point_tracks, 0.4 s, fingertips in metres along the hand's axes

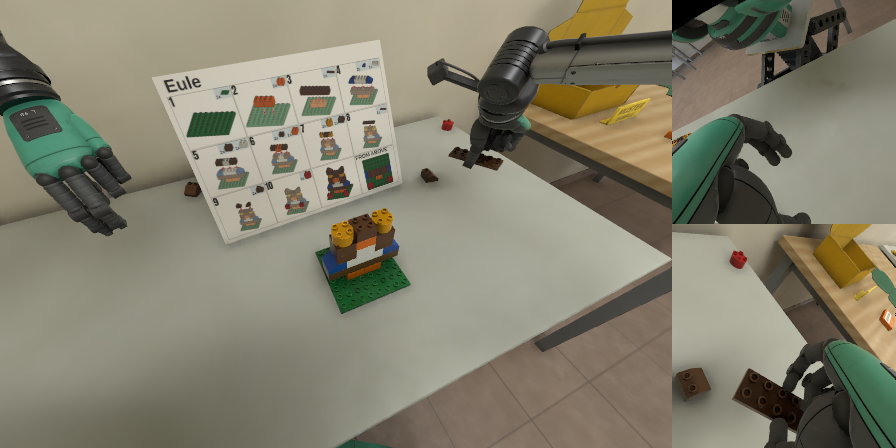R 285 -130 500, 5 66 75, 68 -57 46, 15, tips 17 25 108, 20 66 108, 6 44 64, -9 41 57, -21 40 52. L -328 -19 346, 5 67 74, -68 -52 51, 56, tips 15 -11 124, 24 -82 125, 6 -82 125, -10 -40 66, -22 -39 60. Base. Head 8 30. Camera 383, -4 -67 -74
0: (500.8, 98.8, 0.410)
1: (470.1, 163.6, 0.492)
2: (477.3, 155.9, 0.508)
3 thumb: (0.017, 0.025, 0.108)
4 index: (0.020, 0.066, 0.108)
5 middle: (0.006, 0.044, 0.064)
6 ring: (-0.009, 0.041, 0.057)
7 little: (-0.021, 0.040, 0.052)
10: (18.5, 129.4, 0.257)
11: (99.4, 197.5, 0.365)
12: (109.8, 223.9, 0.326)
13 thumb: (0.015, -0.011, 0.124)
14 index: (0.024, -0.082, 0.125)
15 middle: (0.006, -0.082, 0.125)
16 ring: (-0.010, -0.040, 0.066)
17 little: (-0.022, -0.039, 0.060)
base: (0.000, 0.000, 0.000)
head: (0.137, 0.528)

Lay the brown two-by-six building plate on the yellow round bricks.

0: (486.3, 71.2, 0.336)
1: (456.2, 151.5, 0.420)
2: (457.7, 145.7, 0.432)
3 thumb: (0.019, 0.047, 0.097)
4 index: (0.021, 0.045, 0.096)
5 middle: (0.006, 0.045, 0.062)
7 little: (-0.021, 0.041, 0.051)
10: (18.7, 129.9, 0.257)
11: (99.5, 197.7, 0.366)
12: (109.9, 224.2, 0.327)
13 thumb: (0.015, -0.012, 0.124)
17 little: (-0.021, -0.039, 0.060)
head: (0.136, 0.528)
